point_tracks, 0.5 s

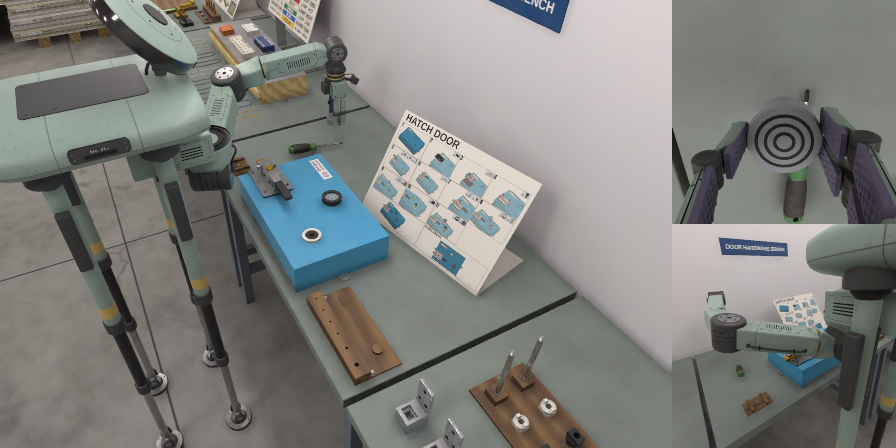R -3 -384 1830, 0 73 68, 38 63 -68, 58. Base. Camera 1042, 0 -74 -67
0: (334.3, 84.2, 1.749)
1: (330.2, 109.8, 1.857)
2: (338.5, 120.5, 1.804)
base: (0.000, 0.000, 0.000)

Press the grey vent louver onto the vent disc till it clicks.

0: (329.9, 99.1, 1.641)
1: (330.8, 125.9, 1.747)
2: (329.7, 137.1, 1.696)
